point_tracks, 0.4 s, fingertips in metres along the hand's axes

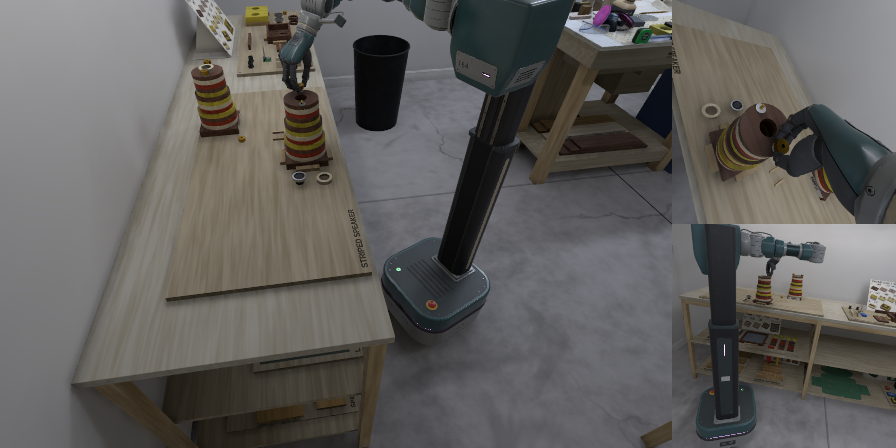R -106 -409 1089, 1 70 72, -66 54 -52, 16, tips 14 31 124, 24 62 125, 5 62 125, -10 43 56, -22 42 51. Base. Camera 1584, -1 -70 -71
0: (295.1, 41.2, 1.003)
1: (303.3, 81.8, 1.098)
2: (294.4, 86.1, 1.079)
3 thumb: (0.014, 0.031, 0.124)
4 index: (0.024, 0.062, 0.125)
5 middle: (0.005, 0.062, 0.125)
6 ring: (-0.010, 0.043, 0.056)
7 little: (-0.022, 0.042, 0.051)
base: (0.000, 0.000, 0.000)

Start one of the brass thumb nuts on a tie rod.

0: (295.7, 42.3, 1.002)
1: (303.0, 85.0, 1.088)
2: (295.5, 85.3, 1.086)
3 thumb: (0.017, 0.046, 0.120)
4 index: (0.023, 0.056, 0.124)
5 middle: (0.005, 0.054, 0.122)
7 little: (-0.022, 0.041, 0.051)
